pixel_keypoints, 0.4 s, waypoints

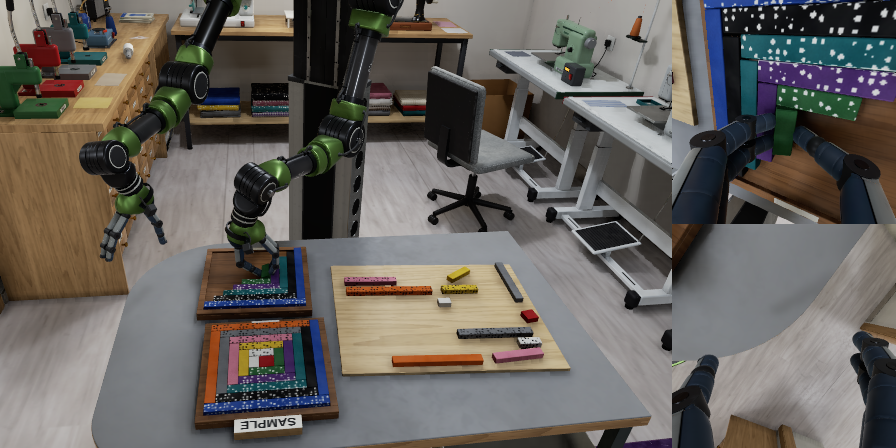R -476 52 1277, -11 93 34, -61 21 -76, 126, tips 0 -75 146, 12 74 147, -12 74 147. L -175 110 1317, 31 79 52, -94 32 8, 15, tips 0 17 145, 12 -16 146, -12 -16 146. Base. Camera 828, 4 -85 -52

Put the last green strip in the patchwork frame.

R300460500 L409508501420570501436562500t500504500i500497500m500497500 B500500500
